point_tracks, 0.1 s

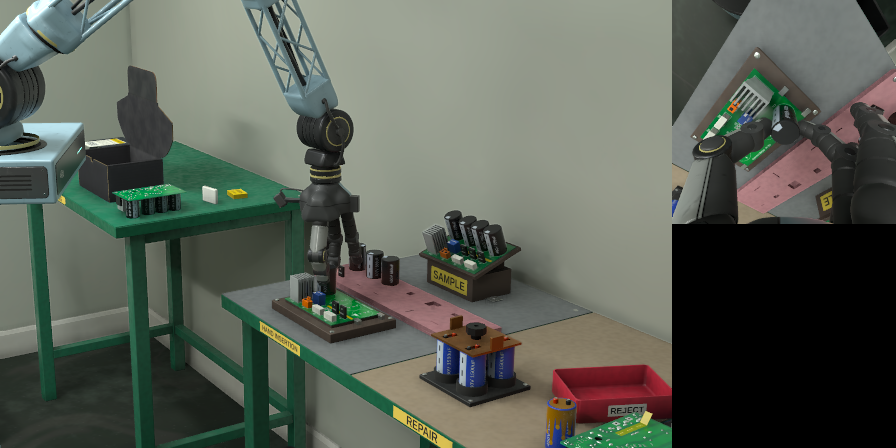R -17 90 2149, 1 97 25, 29 -25 92, 29, tips 0 -26 174, 30 95 176, 0 26 177, -30 104 173. Base. Camera 748, 0 -96 -27
0: (325.3, 209.1, 2.119)
1: (322.5, 273.0, 2.127)
2: (330.1, 265.8, 2.172)
3: (0.000, -0.026, 0.174)
4: (0.030, 0.095, 0.176)
5: (0.000, 0.026, 0.177)
6: (-0.030, 0.104, 0.173)
base: (0.000, 0.000, 0.000)

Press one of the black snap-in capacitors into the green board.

0: (325.1, 212.3, 2.120)
1: (323.1, 275.0, 2.134)
2: (328.5, 270.1, 2.166)
3: (0.000, 0.002, 0.162)
5: (0.000, -0.019, 0.155)
6: (-0.030, 0.109, 0.170)
